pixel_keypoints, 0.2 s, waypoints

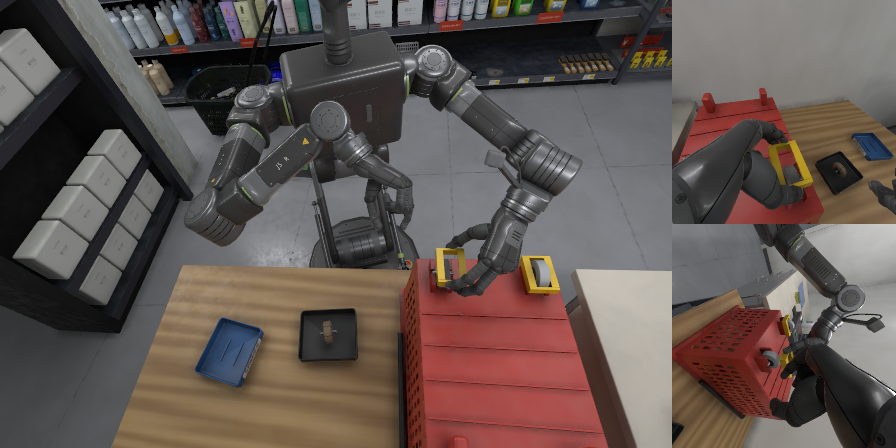R 107 -1 671, 5 97 24, 99 -2 -15, 19, tips 15 23 124, 15 71 125, 6 43 74, -10 40 66, -21 39 59. L 217 75 635, -53 44 73, 11 -82 57, 65, tips 15 -8 125, 24 -88 125, 6 -88 125, -11 -43 56, -22 -42 51. Base. Camera 908, -13 -58 -80

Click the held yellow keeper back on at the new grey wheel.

R534395513527488513543487514t500500500i500501500m500500500r500500500l500501499 L667513521610528511612577526t503451486i498527497m499525495r500500500l500500500 B500500500
